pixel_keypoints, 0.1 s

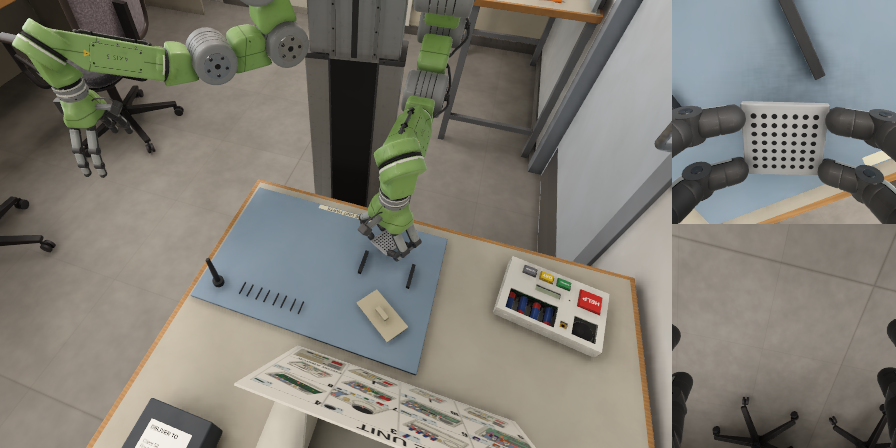R -538 -177 928, 1 60 80, -8 79 -60, 126, tips 18 -74 147, 18 74 147, -18 74 147, -18 -74 147. L 114 42 888, 1 60 80, -66 -60 45, 45, tips 18 31 132, 18 -30 131, -18 -30 131, -18 30 132. Base. Camera 1579, 0 -60 -80

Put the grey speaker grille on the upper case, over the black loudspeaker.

R247323500286357500259420500m500500500 L568507452553544456567569459t500496499i500506498m500507498r500493498 B500500500
